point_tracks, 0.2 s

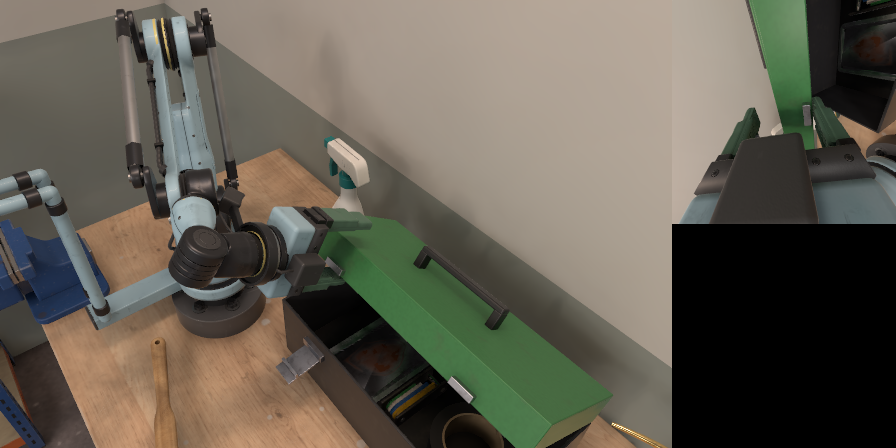R 12 32 711, 70 -1 71, -38 84 38, 74. Camera 771, 0 -74 -67
0: (270.6, 251.9, 0.626)
1: (358.9, 216.6, 0.693)
2: (330.4, 277.7, 0.729)

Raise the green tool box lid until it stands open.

0: (287.2, 229.6, 0.623)
1: (367.8, 210.6, 0.698)
2: (350.9, 246.6, 0.718)
